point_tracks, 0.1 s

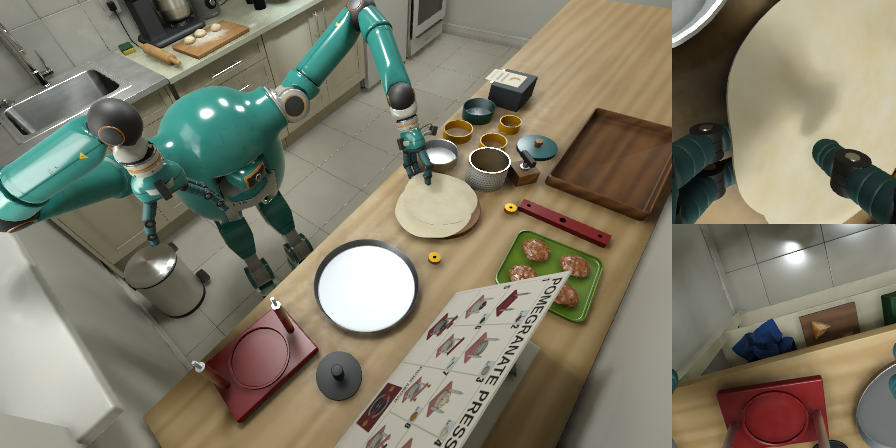R -302 -7 700, 13 62 78, 81 -52 27, 126, tips 0 -75 146, 12 74 147, -12 74 147. L 249 -131 990, 33 88 34, 29 25 -93, 34, tips 0 26 146, 12 -25 147, -12 -25 147. Base. Camera 1658, -12 -62 -78
0: (155.6, 176.9, 0.607)
1: (152.9, 238.3, 0.680)
2: (219.4, 201.5, 0.720)
3: (0.000, -0.075, 0.146)
4: (0.012, 0.074, 0.147)
5: (-0.012, 0.074, 0.147)
10: (410.8, 137.3, 0.950)
11: (426.4, 178.7, 0.965)
12: (416.7, 176.4, 1.015)
13: (0.000, 0.026, 0.146)
14: (0.012, -0.025, 0.147)
15: (-0.012, -0.025, 0.147)
base: (0.000, 0.000, 0.000)

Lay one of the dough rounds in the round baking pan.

0: (155.6, 177.0, 0.607)
1: (152.9, 238.3, 0.680)
2: (219.4, 201.5, 0.720)
10: (411.4, 136.3, 0.949)
11: (426.8, 177.8, 0.964)
12: (417.1, 175.5, 1.015)
